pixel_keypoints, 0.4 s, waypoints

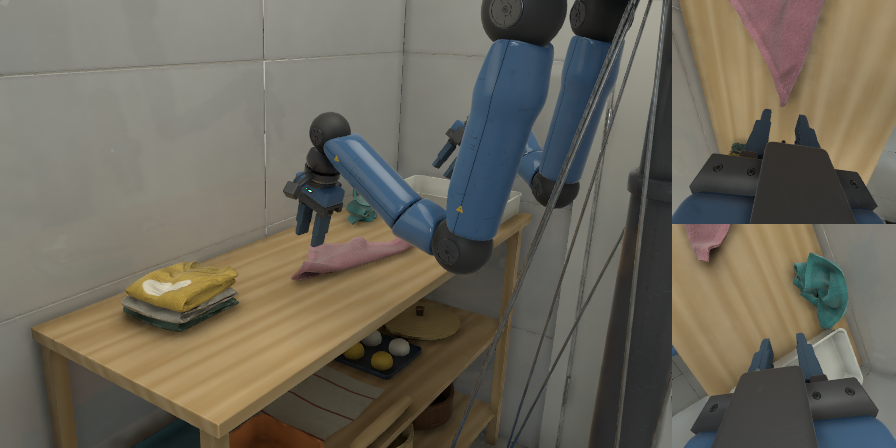R 283 -146 1666, -57 76 31, -55 -63 55, 35. L -52 20 1270, -18 83 52, 67 50 -56, 36. Base. Camera 526, 2 -95 -31

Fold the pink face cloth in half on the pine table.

R635361500 L462447472463538472445516473 B500500500
